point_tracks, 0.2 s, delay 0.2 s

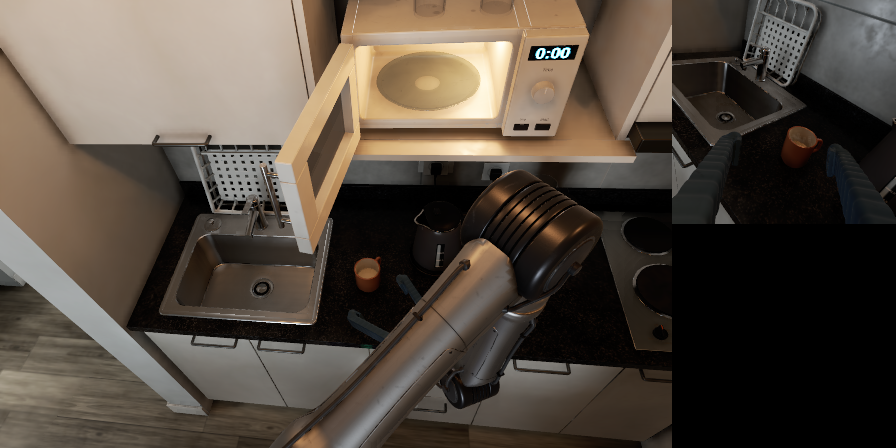R 121 211 1239, -32 -21 92, 81 -56 15, 140. Camera 1273, -10 -63 -77
0: (398.7, 317.5, 1.128)
1: (355.6, 316.9, 1.226)
2: (401.9, 282.9, 1.251)

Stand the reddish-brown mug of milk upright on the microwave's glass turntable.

0: (388.8, 322.4, 1.186)
1: (350.0, 308.4, 1.290)
2: (401.9, 289.2, 1.301)
